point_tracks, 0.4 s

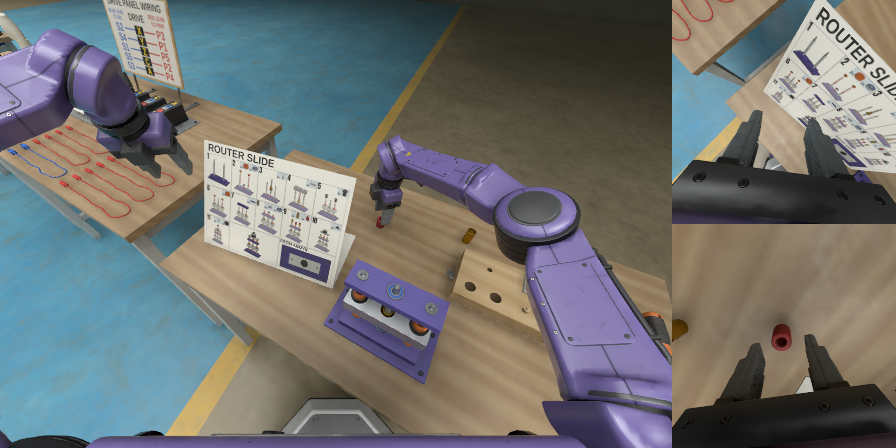R 141 -31 779, 0 64 76, 20 75 -63, 48. L -331 -113 515, -6 35 94, 98 -13 12, 51. Base. Head 0 50. Camera 637, 0 -64 -77
0: (387.7, 182.5, 0.687)
1: (378.1, 204.8, 0.800)
2: (385.2, 221.1, 0.757)
10: (129.3, 124.9, 0.403)
11: (188.8, 165.0, 0.519)
12: (151.6, 168.8, 0.511)
base: (0.000, 0.000, 0.000)
head: (-0.001, 0.872)

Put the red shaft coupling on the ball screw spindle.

0: (386.8, 186.7, 0.703)
1: (377.5, 208.0, 0.816)
2: (384.5, 224.1, 0.773)
10: (129.4, 124.9, 0.403)
11: (188.9, 165.0, 0.519)
12: (151.7, 168.8, 0.511)
